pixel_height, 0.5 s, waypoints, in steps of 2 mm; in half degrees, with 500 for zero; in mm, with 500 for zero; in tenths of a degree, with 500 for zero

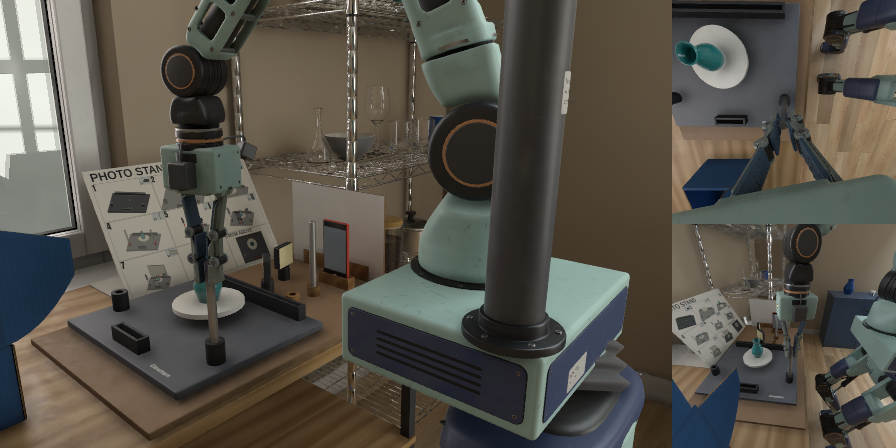R -190 268 743, -1 100 0, 90 1 -43, 13. Base. Camera 1189, 0 26 97, 100 1 0

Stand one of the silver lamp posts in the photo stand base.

R208271458500501500525
